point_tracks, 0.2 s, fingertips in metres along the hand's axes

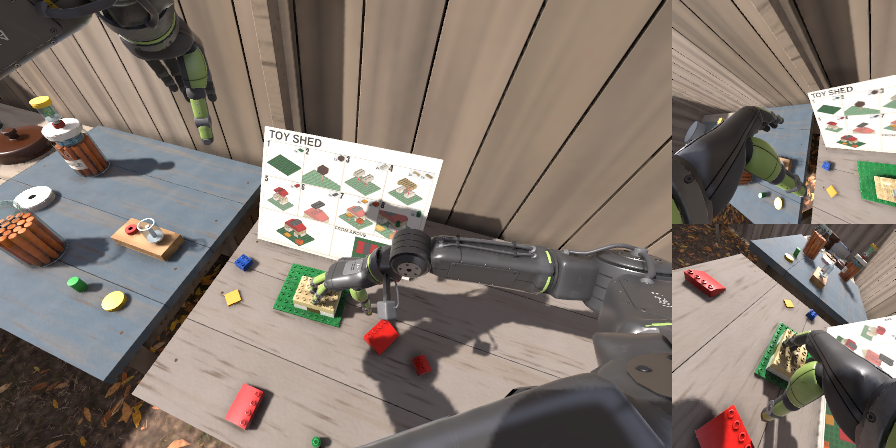R 12 172 635, -4 70 71, -96 -23 17, 96, tips 15 -12 123, 26 104 125, 8 106 124, -10 40 66, -21 39 60. L -188 -161 426, 0 64 77, 26 74 -62, 96, tips 15 12 123, 21 -106 124, 4 -106 125, -13 -107 122, -28 -104 102. Base. Camera 654, 0 -64 -77
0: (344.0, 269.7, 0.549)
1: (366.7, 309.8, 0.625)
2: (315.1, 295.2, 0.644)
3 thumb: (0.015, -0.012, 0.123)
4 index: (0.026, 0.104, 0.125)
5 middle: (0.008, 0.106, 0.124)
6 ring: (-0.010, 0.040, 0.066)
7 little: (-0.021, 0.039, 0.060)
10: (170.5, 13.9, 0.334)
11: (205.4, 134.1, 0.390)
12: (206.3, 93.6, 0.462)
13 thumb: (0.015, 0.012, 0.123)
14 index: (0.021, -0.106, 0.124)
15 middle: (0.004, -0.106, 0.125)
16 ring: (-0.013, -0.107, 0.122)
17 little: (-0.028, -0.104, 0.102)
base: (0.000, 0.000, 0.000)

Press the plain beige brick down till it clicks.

0: (341.3, 271.4, 0.559)
1: (366.6, 312.0, 0.627)
2: (319.5, 300.6, 0.652)
4 index: (0.024, 0.095, 0.127)
5 middle: (0.008, 0.102, 0.127)
10: (170.8, 14.1, 0.335)
11: (205.6, 134.0, 0.391)
12: (206.4, 93.6, 0.463)
